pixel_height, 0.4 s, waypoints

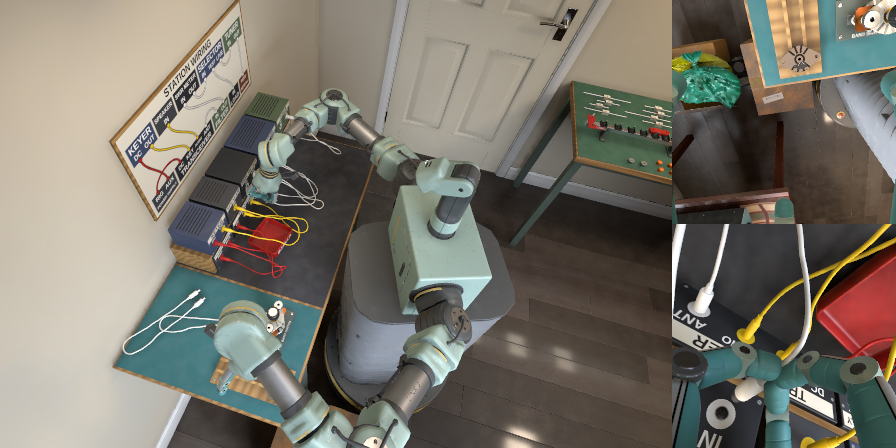R -188 1083 828, -21 98 6, -21 2 -98, 0, tips 0 -10 132, -2 1 132, -12 1 132. L -120 880 220, 0 100 0, -6 0 100, 142, tips 0 82 147, 71 -41 147, -71 -41 147. Base. Camera 1190, 4 83 56, 100 -5 0

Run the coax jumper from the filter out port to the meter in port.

R263197108500500500499t500506496i492493492m513499494 L257367310 B500500500
